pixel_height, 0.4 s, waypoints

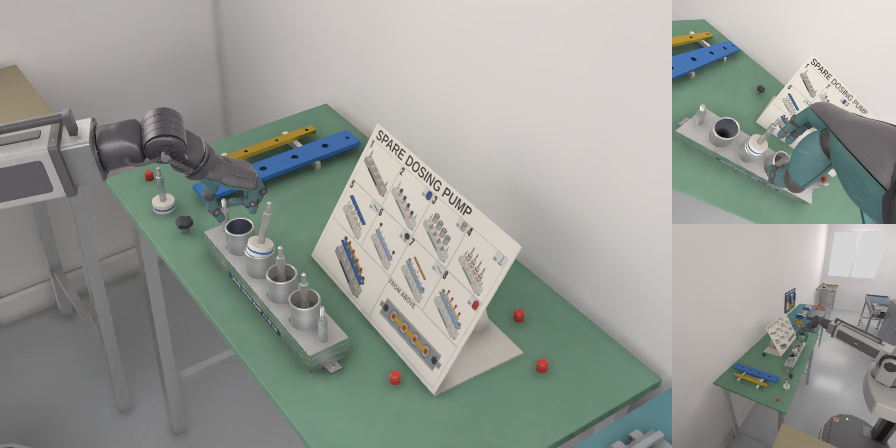R -186 1008 1300, 0 100 1, 87 -1 49, 42, tips 15 20 122, 24 76 123, 6 76 123, -8 31 78, -18 32 70. Base. Camera 1220, -1 63 78, 100 1 0

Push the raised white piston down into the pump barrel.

R236223180500500500501t500500500i500500500m500500500r500500499l500500501 B500500500
